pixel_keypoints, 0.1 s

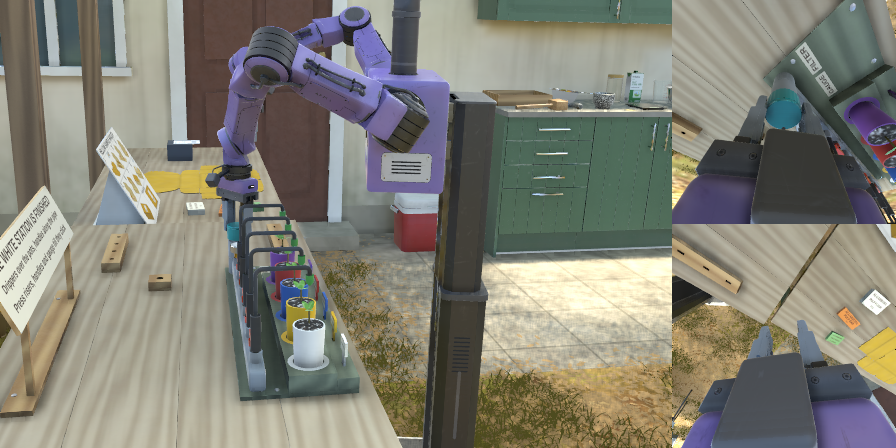R -261 -253 2158, -3 96 28, -83 -18 53, 38. L -233 8 1760, -3 96 28, 75 21 -63, 47. Base. Camera 626, 2 -96 -28

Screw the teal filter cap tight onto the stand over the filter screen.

R409307500417371500402367500 L400430500401509496400498504 B500500500
